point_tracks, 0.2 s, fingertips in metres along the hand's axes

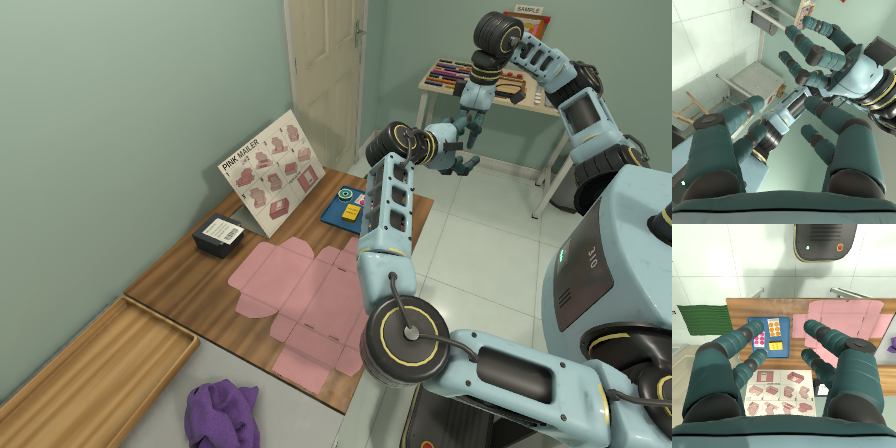R 313 -215 790, 0 69 72, -43 65 -63, 40, tips 19 -28 131, 19 28 131, -19 28 131, -19 -28 131. L 267 -160 665, 79 -17 59, -4 -97 -23, 40, tips 19 28 131, 19 -28 131, -19 -28 131, -19 28 131. Base. Camera 1636, 0 -69 -72
0: (480.0, 85.2, 0.704)
1: (466.2, 128.6, 0.809)
2: (461.6, 140.6, 0.771)
3 thumb: (0.019, -0.028, 0.131)
4 index: (0.019, 0.028, 0.131)
5 middle: (-0.019, 0.028, 0.131)
6 ring: (-0.019, -0.028, 0.131)
10: (429.0, 146.3, 0.594)
11: (466.5, 129.3, 0.658)
12: (464.8, 159.6, 0.671)
13 thumb: (0.019, 0.028, 0.131)
14 index: (0.019, -0.028, 0.131)
15 middle: (-0.019, -0.028, 0.131)
16 ring: (-0.019, 0.028, 0.131)
base: (0.000, 0.000, 0.000)

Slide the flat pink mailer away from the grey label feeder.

0: (479.9, 85.1, 0.703)
1: (466.1, 128.5, 0.809)
2: (461.5, 140.5, 0.771)
4 index: (0.019, 0.029, 0.131)
5 middle: (-0.019, 0.029, 0.131)
6 ring: (-0.019, -0.029, 0.131)
10: (397.1, 147.5, 0.612)
11: (413.1, 101.0, 0.661)
12: (428.7, 124.9, 0.682)
14 index: (0.019, -0.029, 0.131)
15 middle: (-0.019, -0.029, 0.131)
16 ring: (-0.019, 0.029, 0.131)
